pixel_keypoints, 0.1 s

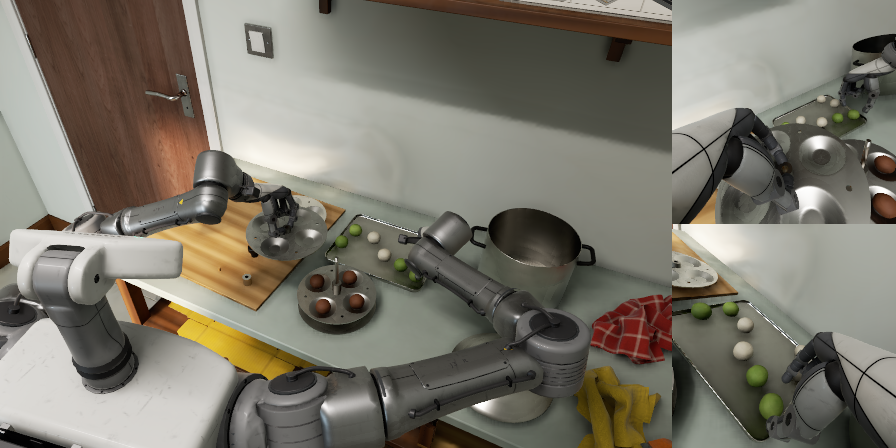R 202 100 1268, -14 74 66, 15 -64 75, 30, tips 13 19 134, 16 83 136, 7 47 80, -11 44 71. L -114 13 1187, 28 84 46, -55 53 -64, 4, tips 17 -36 122, 19 -64 123, 7 -48 67, -11 -47 60. Base. Camera 1768, -1 -77 -64

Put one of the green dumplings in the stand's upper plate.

R593506500580572498581547502t500499500i500500500m500500500r500500500 L441443493456515494460508490t500488496i502511495m500500500r500500500 B500500500
